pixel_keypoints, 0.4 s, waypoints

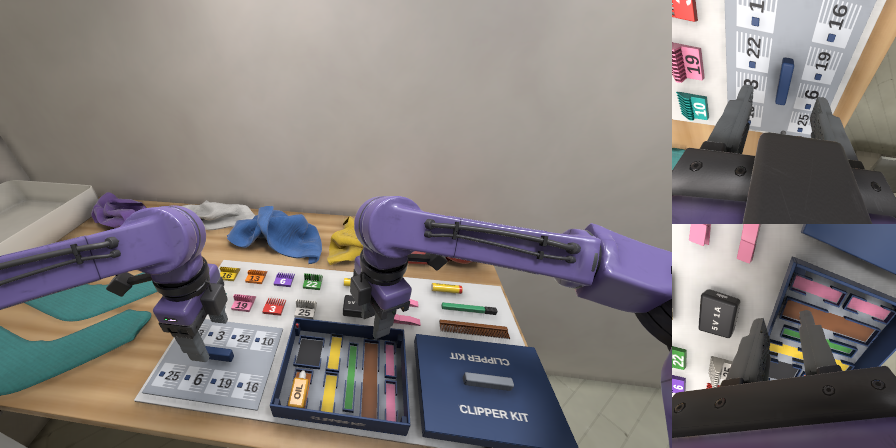R 70 170 519, 0 81 59, 39 54 -74, 32. L -213 185 492, 0 80 60, -13 59 -80, 60. Base. Camera 521, 0 -81 -59

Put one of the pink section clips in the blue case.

R580545598569599585571631585 L351591501361697500383633500 B500500500
